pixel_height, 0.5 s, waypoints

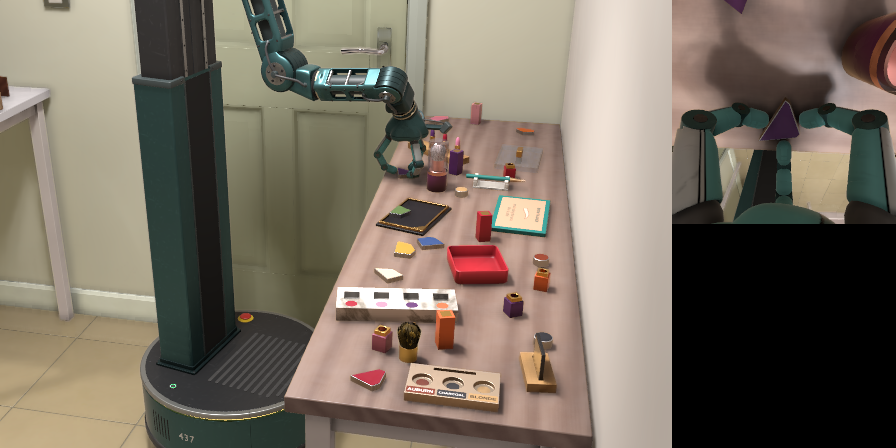R 165 706 1858, 0 100 0, -62 0 -79, 39, tips 0 -28 137, 24 14 137, -24 14 137. Base. Camera 710, 0 41 91, 100 0 0

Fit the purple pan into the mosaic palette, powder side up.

R404173005500500500486t500504500i491495500m507496500
